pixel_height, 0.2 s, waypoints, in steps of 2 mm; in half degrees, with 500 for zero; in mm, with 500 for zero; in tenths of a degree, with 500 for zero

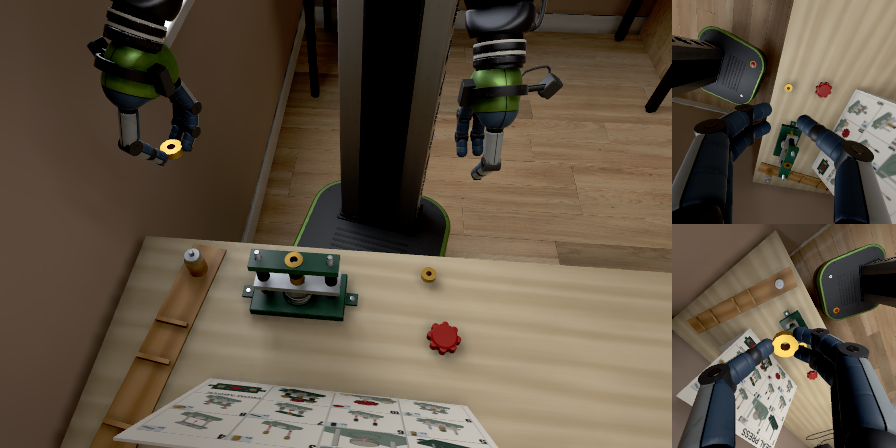R -228 440 456, 0 100 -1, 54 0 84, 19, tips 0 -19 145, 12 18 146, -12 17 146. L 186 495 479, 0 100 0, 7 0 -100, 28, tips 0 23 145, 12 -22 146, -12 -22 147. Base. Camera 1542, -2 80 59, 100 2 0

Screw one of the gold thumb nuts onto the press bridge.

R167147551500500500485t500511496i500489496m500490496 L473160523500500500500t500500500i500501500m500500500
